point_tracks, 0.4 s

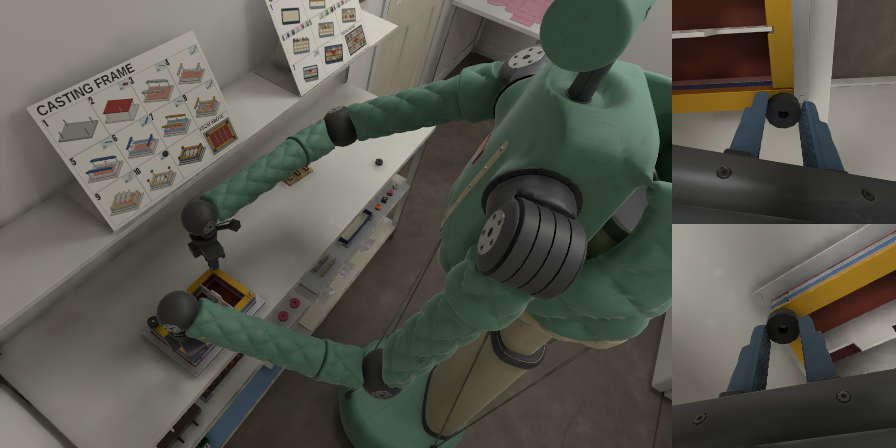R -354 107 1290, -8 59 81, 63 66 -42, 27. L -360 315 1136, -10 61 78, 64 65 -42, 29. Base. Camera 2027, 12 -62 -78
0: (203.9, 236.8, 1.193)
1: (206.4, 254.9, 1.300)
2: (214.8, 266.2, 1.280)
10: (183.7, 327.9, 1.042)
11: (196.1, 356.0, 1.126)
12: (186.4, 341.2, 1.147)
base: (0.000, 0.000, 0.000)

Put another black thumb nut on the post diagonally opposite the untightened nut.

0: (204.6, 237.8, 1.202)
1: (209.7, 259.0, 1.302)
2: (213.4, 263.9, 1.294)
10: (183.2, 328.5, 1.041)
11: (192.3, 352.6, 1.130)
12: (188.3, 346.5, 1.139)
